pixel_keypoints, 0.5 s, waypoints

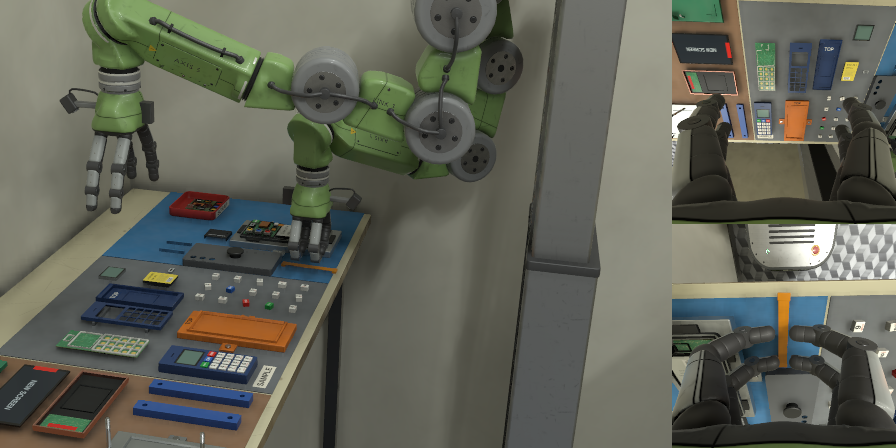R -49 64 1839, -4 93 36, -19 35 -92, 13, tips 18 -16 130, 18 13 129, -18 13 130, -18 -13 129. L -317 -55 1491, -4 93 36, 20 -35 92, 126, tips 18 74 147, 18 -74 147, -18 -74 147, -18 74 147. Base. Camera 1616, 4 -93 -37

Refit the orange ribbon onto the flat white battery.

R475469503476554504470566502t500501500i500502501m500502501r500498501 L286327500307421500269467500 B500500500
